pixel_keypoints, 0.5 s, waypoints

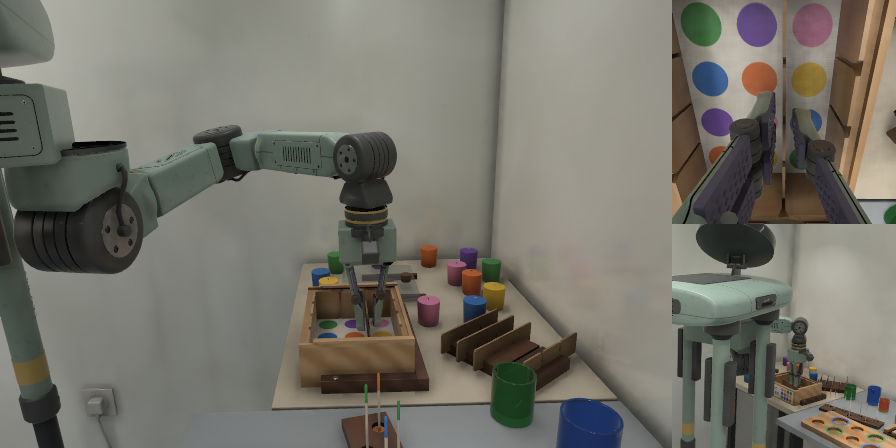R 51 141 726, 4 96 26, 100 -4 -1, 13. Base. Camera 386, -4 -96 -26

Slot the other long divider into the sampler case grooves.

R558485442544601450572602438 B500500500
